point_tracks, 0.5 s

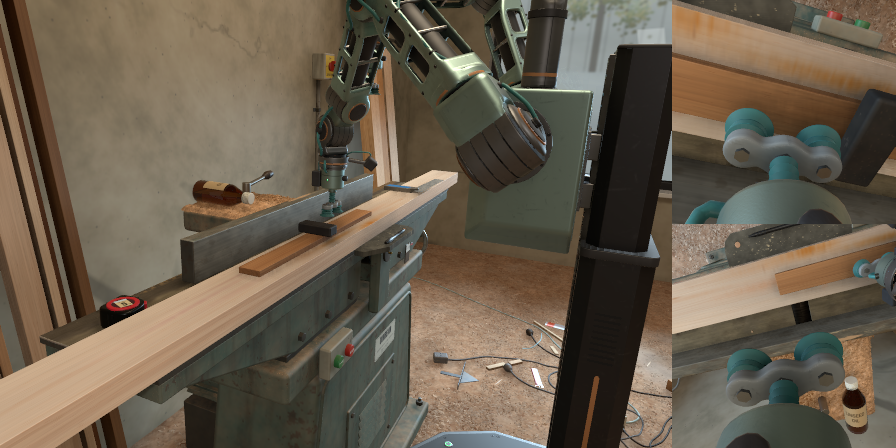R 84 -319 1258, -3 96 26, -44 22 -87, 40. L -10 -25 1186, -4 96 26, -43 22 -87, 40. Camera 371, 3 -96 -26
0: (371.7, 41.9, 1.226)
1: (373.8, 93.5, 1.284)
2: (364.6, 93.6, 1.232)
10: (332.4, 160.7, 1.154)
11: (324.7, 214.9, 1.159)
12: (336.2, 209.7, 1.212)

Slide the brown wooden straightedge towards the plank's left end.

0: (371.5, 42.0, 1.226)
1: (373.7, 93.5, 1.284)
2: (364.4, 93.6, 1.232)
10: (332.9, 175.7, 1.161)
11: (329.2, 227.6, 1.184)
12: (333.0, 225.6, 1.201)
